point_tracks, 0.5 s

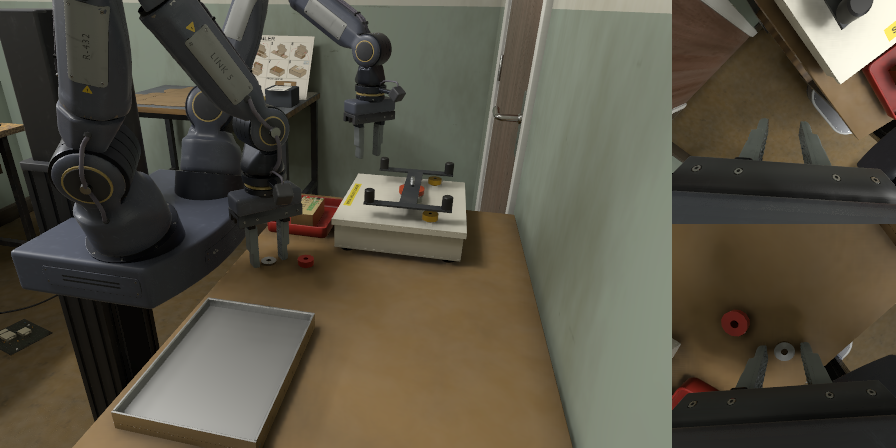R -115 54 802, -1 90 43, -85 22 -48, 41. L 75 -169 1094, -1 91 42, -85 21 -48, 38. Base. Camera 1254, 1 -90 -43
0: (263.8, 188.9, 0.751)
1: (283.9, 250.1, 0.816)
2: (251.2, 258.9, 0.787)
10: (369.2, 98.2, 1.043)
11: (356.9, 152.3, 1.080)
12: (377.1, 148.8, 1.108)
base: (0.000, 0.000, 0.000)

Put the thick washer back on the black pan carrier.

0: (263.6, 189.8, 0.752)
1: (273.2, 253.7, 0.808)
2: (262.0, 256.8, 0.798)
10: (369.0, 98.2, 1.043)
11: (356.7, 152.2, 1.080)
12: (377.0, 148.8, 1.108)
